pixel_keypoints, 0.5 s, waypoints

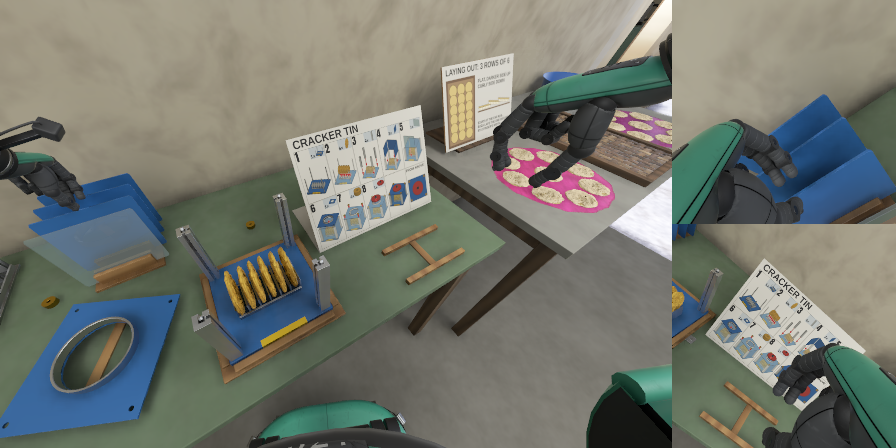R 247 -74 321, -3 67 74, -58 -61 54, 31, tips 15 24 124, 23 70 125, 7 70 125, -10 40 66, -22 39 59. L -548 -50 500, -2 67 75, 53 64 -56, 17, tips 15 -30 124, 24 -63 125, 6 -63 125, -10 -40 66, -21 -39 59. Base. Head -7 42. Camera 546, 1 -67 -74

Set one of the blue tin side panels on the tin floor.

R755261502702430502665404502t500500500r500500500l500500499 L208424589255498576256482573t500500500i500500500m500500500r500500501l500501500 B500500500 E500499
